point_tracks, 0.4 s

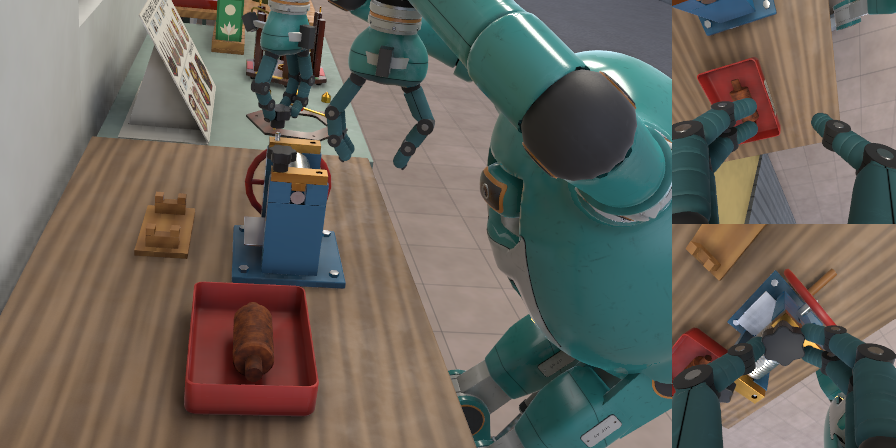R -86 -175 1164, -12 90 43, 56 -30 78, 30, tips 0 -24 145, 12 23 145, -12 23 146. L 45 -88 922, -13 89 43, 97 20 -13, 49, tips 0 34 145, 12 -32 147, -12 -32 146. Base. Camera 590, 12 -89 -44
0: (285.9, 28.2, 1.113)
1: (268.5, 110.5, 1.145)
2: (288.5, 104.7, 1.183)
3: (0.000, -0.024, 0.145)
4: (0.012, 0.023, 0.145)
5: (-0.012, 0.023, 0.146)
10: (388.7, 51.3, 0.869)
11: (400.8, 155.5, 0.917)
12: (344.7, 144.4, 0.926)
13: (0.000, 0.034, 0.145)
14: (0.012, -0.032, 0.147)
15: (-0.012, -0.032, 0.146)
base: (0.000, 0.000, 0.000)

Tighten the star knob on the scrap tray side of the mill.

0: (286.2, 32.2, 1.115)
1: (271.9, 113.4, 1.152)
2: (286.0, 109.2, 1.179)
3: (0.000, 0.005, 0.132)
4: (0.012, -0.002, 0.135)
5: (-0.012, -0.002, 0.137)
10: (388.4, 51.5, 0.870)
11: (400.6, 155.7, 0.917)
12: (344.5, 144.6, 0.926)
